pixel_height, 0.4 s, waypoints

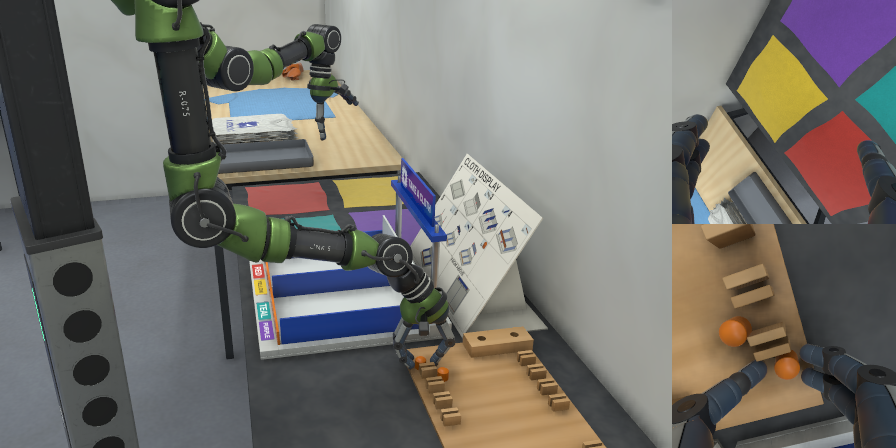R 152 766 1070, 0 100 0, -100 0 4, 29, tips 0 -24 145, 12 22 146, -12 22 146. L -6 501 1876, 34 87 37, -58 50 -64, 126, tips 0 75 145, 12 -74 147, -12 -74 147. Base. Camera 795, -1 41 91, 100 2 0

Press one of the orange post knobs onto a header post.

R421358027500500500494t500504500i500495500m500496500 L337117294 B500500500
